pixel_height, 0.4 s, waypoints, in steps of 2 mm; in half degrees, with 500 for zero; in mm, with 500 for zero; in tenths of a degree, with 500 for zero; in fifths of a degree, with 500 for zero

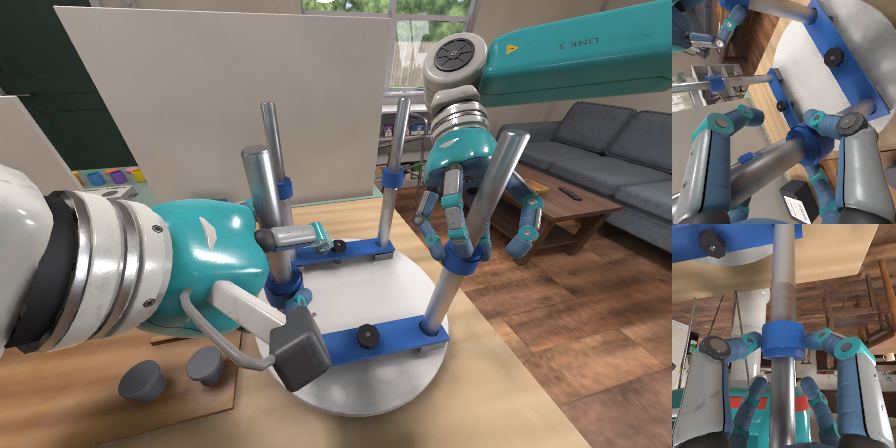R 145 160 178, -1 66 -75, 71 -53 -47, 56, tips 0 -35 124, 34 0 123, 0 34 123, -34 0 123. L -45 162 157, 41 65 64, 38 52 -76, 54, tips 0 34 123, 34 0 123, 0 -34 123, -35 0 123. Base. Head -8 36. Camera 1171, 0 59 81, 100 0 0

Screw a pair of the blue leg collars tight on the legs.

R471248505500517500465t500516494i479500492m500479493r521500493 L290261505501515500466t500485495i479500493m500521493r523500492
